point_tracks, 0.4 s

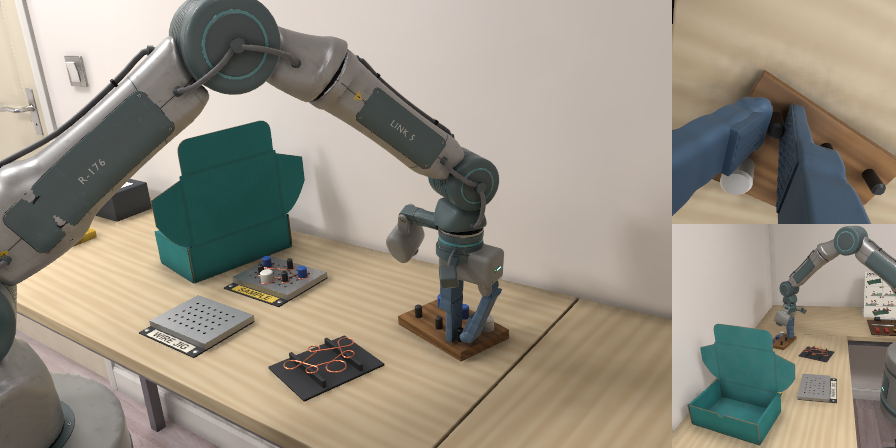R 184 164 1044, 4 92 40, -78 -22 59, 11. Base. Camera 1372, -9 -93 -36
0: (458.9, 260.1, 0.997)
1: (465.4, 334.3, 1.035)
2: (447.3, 327.8, 1.053)
base: (0.000, 0.000, 0.000)

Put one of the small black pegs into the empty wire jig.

0: (458.5, 258.5, 0.996)
1: (462.0, 331.7, 1.038)
2: (450.3, 327.6, 1.049)
